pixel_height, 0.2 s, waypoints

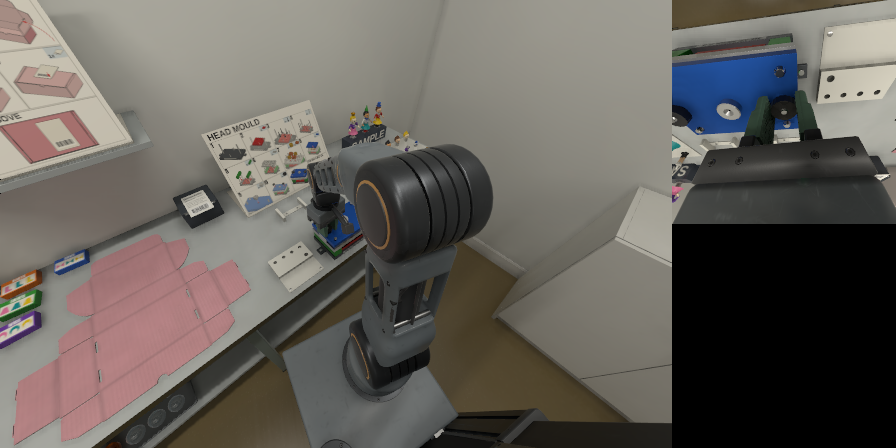R -26 512 429, 0 100 0, -71 0 -70, 29. Base. Head -27 49. Camera 612, 0 76 65, 100 0 0

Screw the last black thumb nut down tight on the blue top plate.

R326226100500512500505 E502499
